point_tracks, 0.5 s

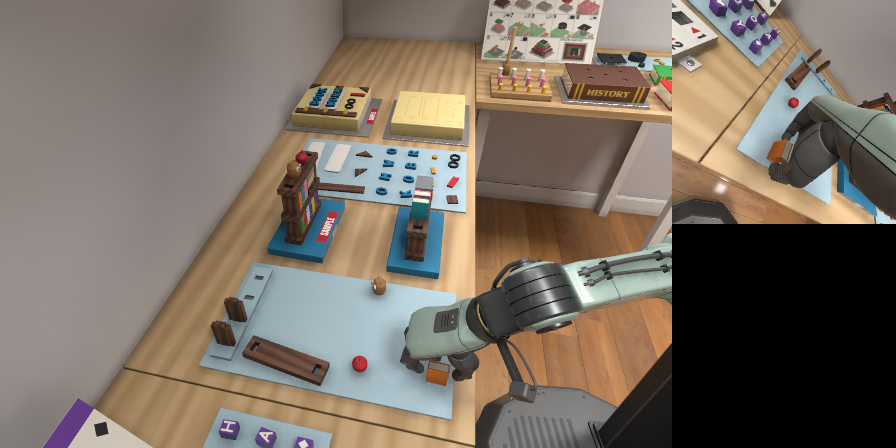R 168 240 710, 20 65 74, -94 -8 33, 27, tips 20 24 148, 20 88 150, 8 52 89, -13 49 79. Camera 690, -3 -75 -66
0: (434.3, 335.4, 0.622)
1: (451.5, 371.4, 0.702)
2: (422.6, 366.0, 0.718)
3: (0.020, 0.024, 0.148)
4: (0.020, 0.088, 0.150)
5: (0.008, 0.052, 0.089)
6: (-0.013, 0.049, 0.079)

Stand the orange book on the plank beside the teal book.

0: (434.4, 335.9, 0.622)
1: (448.7, 371.3, 0.704)
2: (425.0, 366.9, 0.717)
3: (0.020, 0.030, 0.149)
4: (0.021, 0.081, 0.150)
5: (0.008, 0.053, 0.089)
